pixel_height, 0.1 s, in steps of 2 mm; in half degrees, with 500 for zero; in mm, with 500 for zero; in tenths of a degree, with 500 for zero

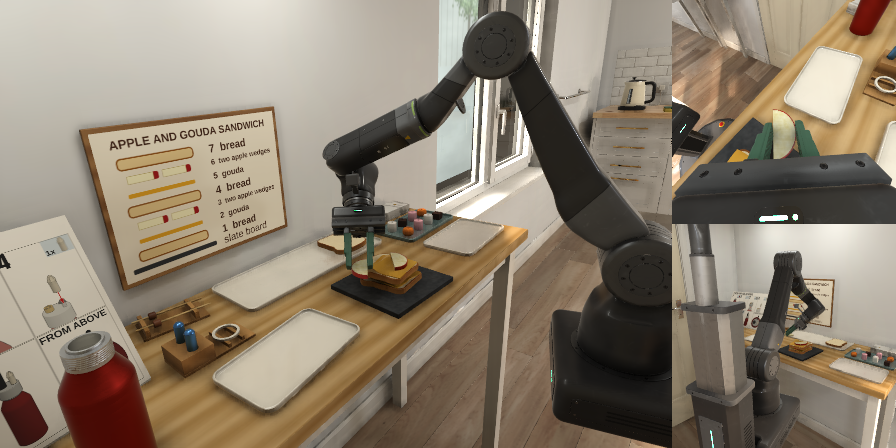R 24 352 746, -5 67 -74, -100 0 7, 31. Base. Camera 1294, -2 34 94, 100 7 0

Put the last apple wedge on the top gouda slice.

R370250472501493499495 B500500500
